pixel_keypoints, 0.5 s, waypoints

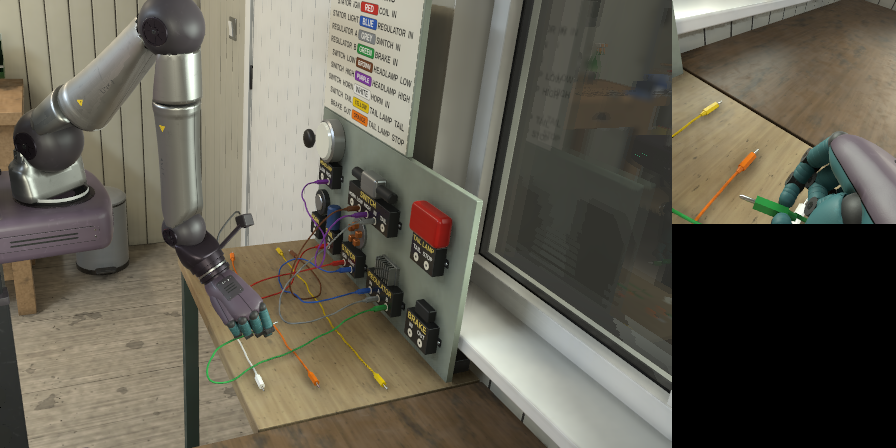R -137 199 1197, 25 76 60, 61 35 -71, 1, tips 18 34 107, 19 55 109, 7 45 63, -10 43 56, -22 42 51. Base. Camera 742, 7 -92 -39

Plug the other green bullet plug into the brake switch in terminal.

R472609504488676498492683500t501510495i502490493m500500499r500499501l500500500 B500500500
